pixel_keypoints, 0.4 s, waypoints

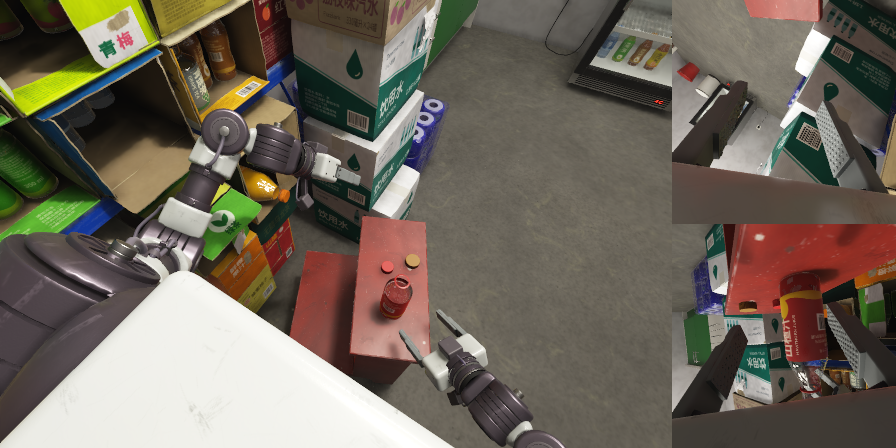R 191 225 723, -31 -33 89, -90 41 -16, 85. L 14 -109 758, 57 10 82, -78 -25 57, 73. Camera 1298, 0 -56 -83

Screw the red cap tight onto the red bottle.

R604723472597644476549669471 L500422519515456506542468501
